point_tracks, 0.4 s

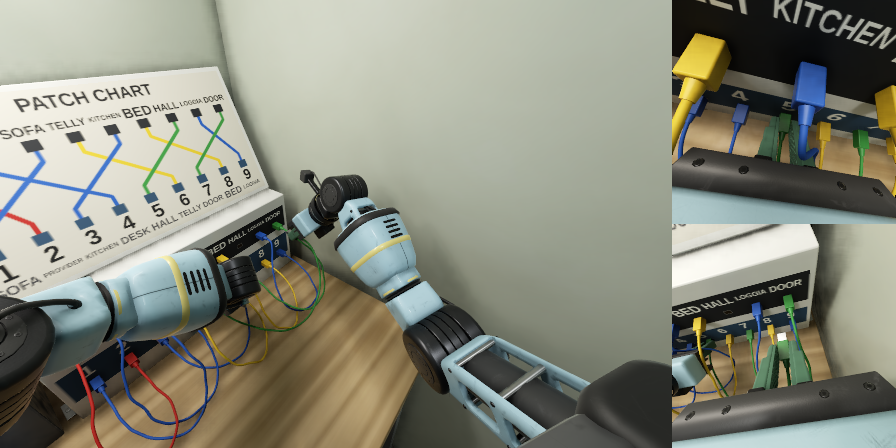R -98 22 700, -54 39 74, 60 -45 67, 15. L -289 183 662, -54 40 74, 59 -45 67, 15. Base. Head -22 34. Camera 603, 0 -83 -56
0: (319.9, 211.5, 0.611)
1: (290.5, 235.2, 0.688)
2: (300.2, 228.5, 0.712)
10: (224.0, 290.0, 0.573)
11: (217.9, 296.6, 0.674)
12: (204.7, 306.1, 0.650)
base: (0.000, 0.000, 0.000)
head: (-0.380, 0.592)

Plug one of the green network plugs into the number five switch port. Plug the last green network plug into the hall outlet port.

0: (320.2, 211.5, 0.609)
1: (292.9, 233.7, 0.692)
2: (298.4, 229.9, 0.705)
10: (223.2, 289.4, 0.574)
11: (214.4, 298.2, 0.670)
12: (206.9, 303.7, 0.656)
